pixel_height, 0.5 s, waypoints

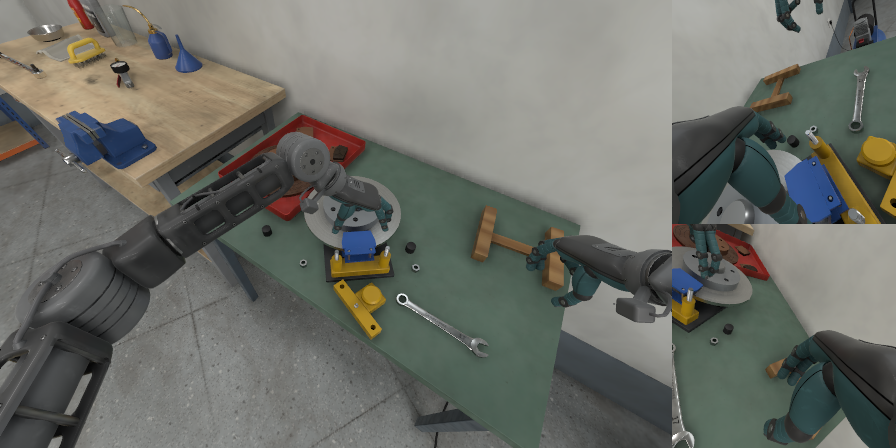R 365 435 209, 1 100 0, -9 0 100, 51, tips 15 14 124, 23 80 125, 6 80 125, -10 40 66. L 54 487 368, 3 100 0, -99 3 -12, 96, tips 15 9 124, 24 -102 125, 6 -102 125, -10 -40 66. Base. Camera 623, 0 79 61, 100 0 0

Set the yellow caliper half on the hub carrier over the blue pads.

R547280189500500501501t500499500i500501500m500501500r500500499 L366261137499462503499t499500500i500500500m500500500r500500500 B500501500
